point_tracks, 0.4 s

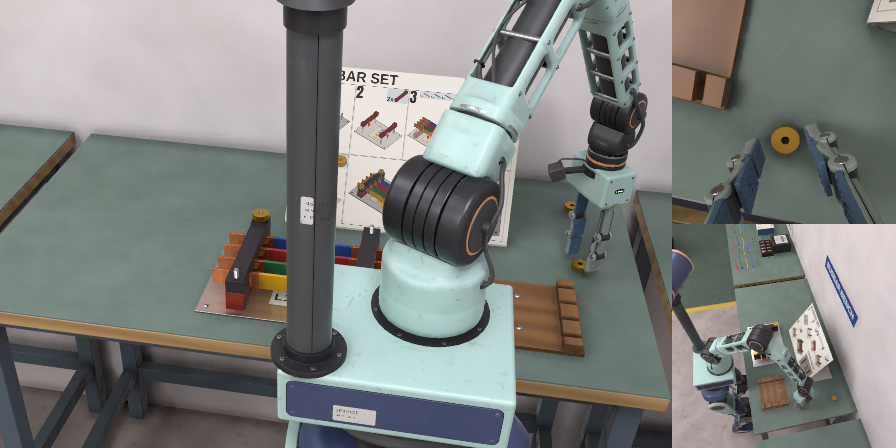R 438 49 1443, -3 83 55, -36 -52 77, 44. Base. Camera 860, 3 -84 -55
0: (596.6, 192.7, 1.376)
1: (593.5, 260.7, 1.418)
2: (571.9, 240.7, 1.468)
base: (0.000, 0.000, 0.000)

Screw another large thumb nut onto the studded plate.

0: (594.4, 201.0, 1.386)
1: (591.5, 268.3, 1.428)
2: (570.1, 248.2, 1.477)
